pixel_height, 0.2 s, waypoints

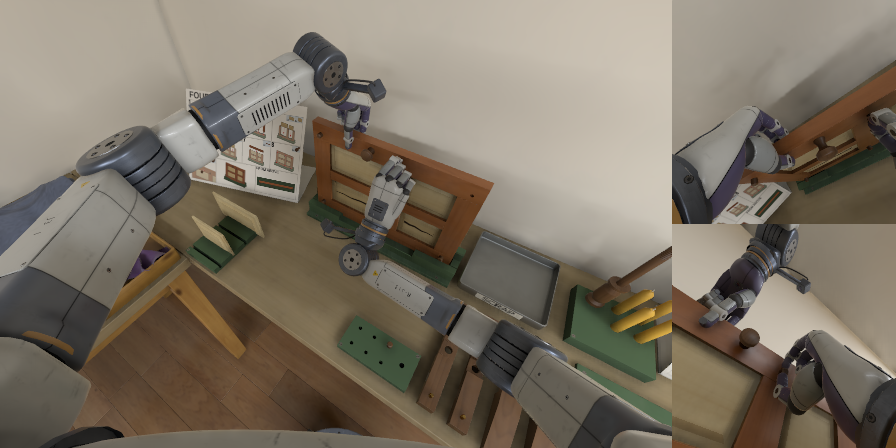R 140 398 497, 56 -10 82, -6 -99 -8, 2, tips 18 34 107, 18 56 109, 7 45 63, -10 43 56, -22 41 51. L 43 388 584, 0 100 0, -56 -1 -83, 19, tips 12 -29 127, 22 -62 127, 3 -63 127, -10 -40 66, -22 -39 59. Base. Head 4 50. Camera 697, 0 77 64, 100 0 0

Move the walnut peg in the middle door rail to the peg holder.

R397167299500499500498t502518489i504482486m500500500r500500500l500500500 L354138308500500500485t504470491i499506498m501508497r500500499l500500500 B500500500
